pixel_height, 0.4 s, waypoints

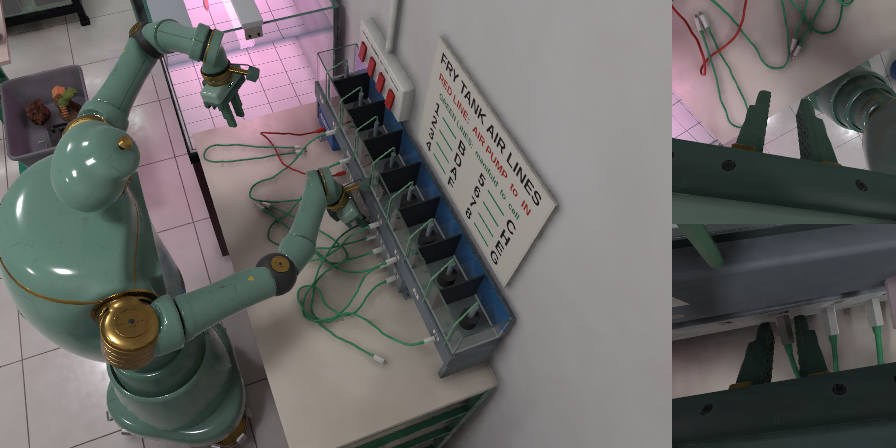R 93 1301 814, 55 83 1, 34 -21 -92, 21. L -228 1029 938, 17 98 -8, -40 0 -91, 26. Base. Camera 1351, 1 85 53, 100 -2 0

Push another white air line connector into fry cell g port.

R361220054499500501505 L235116321 B500500500
